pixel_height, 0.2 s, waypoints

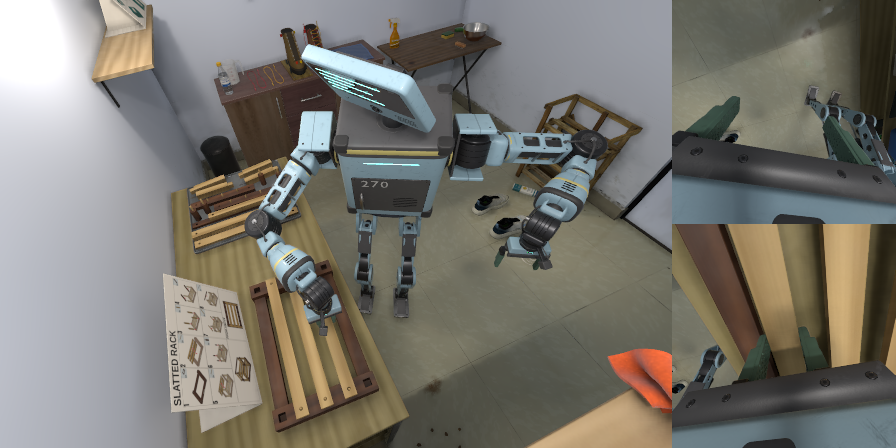R -129 1021 413, -1 100 -1, -95 -1 -32, 38. L 520 948 556, 0 100 0, -99 0 15, 110. Base. Camera 1084, -7 77 63, 100 9 0

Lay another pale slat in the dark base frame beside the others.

R326322050500500500490 L515263135 B500500500
